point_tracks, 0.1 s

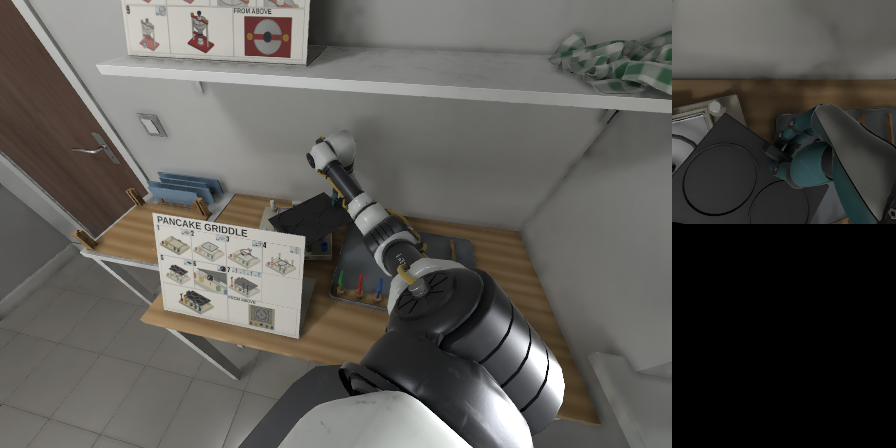R 5 -74 840, -36 82 44, 69 -8 72, 11, tips 17 36 125, 23 62 126, 5 61 125, -10 43 55, -22 41 51. Base. Head -49 46. Camera 1555, 0 -69 -72
0: (349.9, 170.1, 0.787)
1: (333.4, 201.9, 0.829)
2: (339.4, 201.7, 0.851)
3: (0.017, 0.036, 0.125)
4: (0.023, 0.062, 0.126)
5: (0.005, 0.061, 0.125)
6: (-0.010, 0.043, 0.055)
7: (-0.022, 0.041, 0.051)
base: (0.000, 0.000, 0.000)
head: (-0.850, 0.800)

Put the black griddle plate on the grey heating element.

0: (350.6, 169.7, 0.787)
1: (334.6, 201.4, 0.831)
2: (338.5, 201.4, 0.845)
3: (0.018, 0.067, 0.112)
4: (0.020, 0.041, 0.118)
5: (0.006, 0.046, 0.118)
6: (-0.010, 0.044, 0.055)
7: (-0.021, 0.041, 0.051)
base: (0.000, 0.000, 0.001)
